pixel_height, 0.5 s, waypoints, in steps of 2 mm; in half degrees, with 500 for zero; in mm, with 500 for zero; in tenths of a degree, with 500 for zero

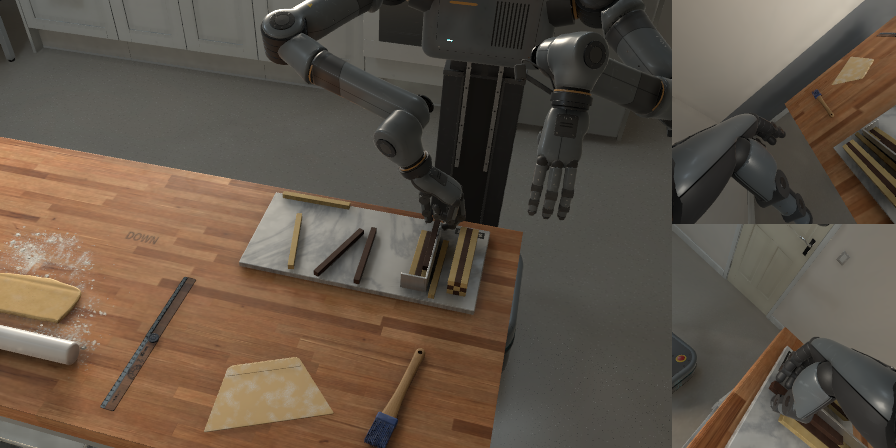R 190 1019 1078, -7 100 -3, 97 6 -23, 18, tips 17 29 124, 25 64 125, 6 64 125, -13 41 66. L 336 808 931, 0 100 0, 27 0 96, 96, tips 17 13 122, 29 -106 123, 6 -107 125, -18 -107 121. Base. Camera 1979, -1 69 72, 100 2 0

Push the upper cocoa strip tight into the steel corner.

R438213480500488490501t500500500i500501500m500500500r500500500 L542185585 B500500500
